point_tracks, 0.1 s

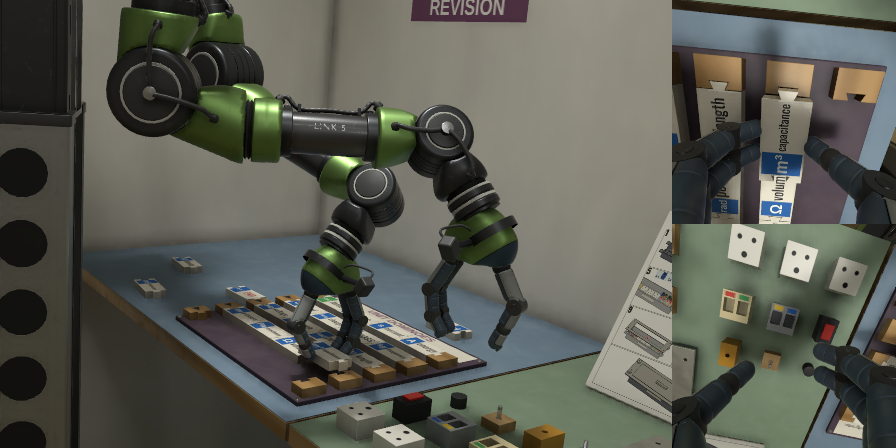R 166 131 1010, -8 98 20, -82 -18 54, 52, tips 0 -35 146, 12 34 147, -12 34 147. L -16 181 1187, -7 98 20, -82 6 -57, 35, tips 0 26 145, 12 -26 146, -12 -26 146. Base. Camera 449, 7 -98 -20
0: (480.5, 234.2, 0.986)
1: (496.0, 336.2, 0.990)
2: (443.1, 321.7, 1.029)
3: (0.000, -0.035, 0.146)
4: (0.012, 0.034, 0.147)
5: (-0.012, 0.034, 0.147)
10: (329.8, 268.0, 1.163)
11: (308.0, 350.5, 1.172)
12: (339.3, 345.0, 1.203)
13: (0.000, 0.026, 0.145)
14: (0.012, -0.026, 0.146)
15: (-0.012, -0.026, 0.146)
base: (0.000, 0.000, 0.000)

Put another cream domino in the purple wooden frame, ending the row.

0: (480.5, 234.1, 0.986)
1: (496.1, 336.1, 0.990)
2: (443.0, 321.6, 1.029)
10: (329.7, 269.9, 1.163)
11: (312.3, 351.7, 1.176)
12: (335.0, 347.6, 1.198)
13: (0.000, 0.013, 0.141)
14: (0.012, -0.016, 0.143)
15: (-0.012, -0.015, 0.143)
